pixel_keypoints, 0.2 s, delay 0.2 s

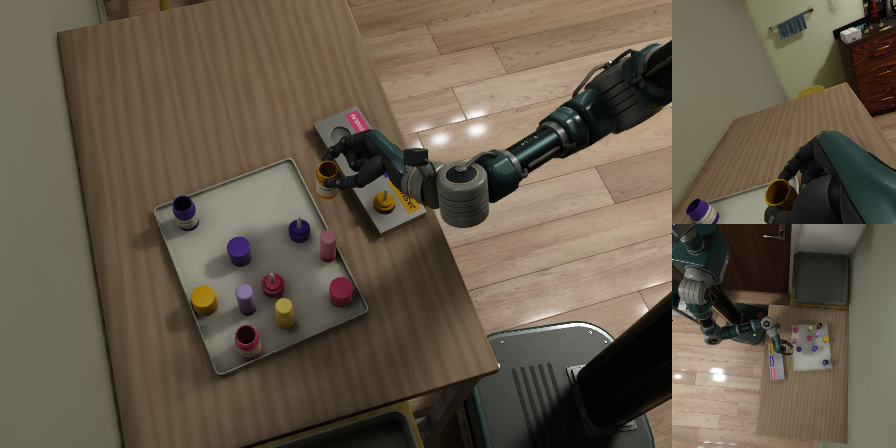R -8 -85 1099, -87 28 40, -7 -89 46, 16, tips 15 25 124, 15 67 126, 7 45 64, -10 41 58, -22 41 52. Camera 1896, 2 -46 -89

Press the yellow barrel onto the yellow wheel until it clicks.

R622370496550416499548400493t500507499i501493498m500500500r500500500l500500500
